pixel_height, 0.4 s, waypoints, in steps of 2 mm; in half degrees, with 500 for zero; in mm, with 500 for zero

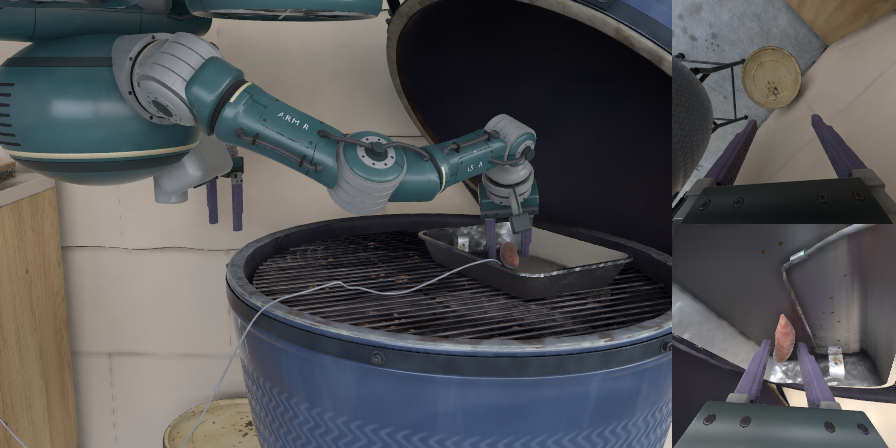R 270 282 1051, 19 81 56, -98 12 15, 38. L -231 316 1413, 0 100 0, -67 0 74, 80. Camera 1142, 0 22 98, 100 0 0

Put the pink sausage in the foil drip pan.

R499226452501500500540
